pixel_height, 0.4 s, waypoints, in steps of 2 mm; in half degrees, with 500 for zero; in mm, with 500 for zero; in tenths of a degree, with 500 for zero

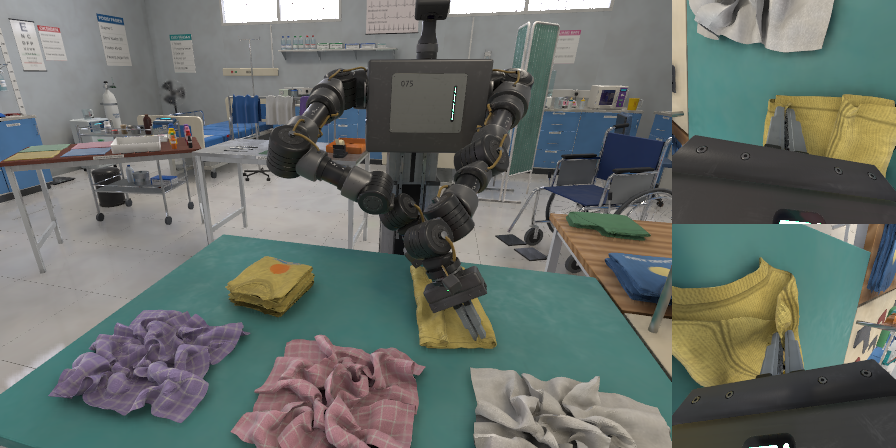R 288 468 830, 66 74 -14, 75 -66 -1, 5. L 280 476 609, 47 82 -33, -81 55 22, 2. Base. Camera 1277, 0 37 93, 100 0 0

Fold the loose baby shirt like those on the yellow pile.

R450272405500500500495 L476331401499501501498 B500500500
